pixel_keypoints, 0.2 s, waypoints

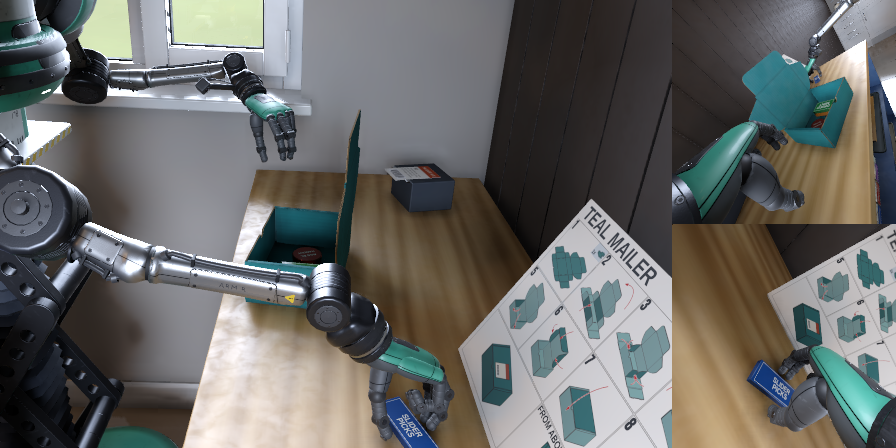R 92 255 787, 5 97 22, 91 -13 39, 47, tips 15 16 124, 24 78 125, 6 77 125, -10 40 66, -21 39 60. L -131 -147 1307, 18 97 18, -63 -3 78, 71, tips 15 -4 125, 24 -89 125, 6 -89 125, -10 -40 66, -21 -40 59. Base. Camera 1419, 5 -90 -43

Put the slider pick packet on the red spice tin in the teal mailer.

R568666500549804502589787498t500504500i500495500m500495500r499500499l500500500 L427312500426398502451394498i500500500m500500500r500500500l500500500 B500500500
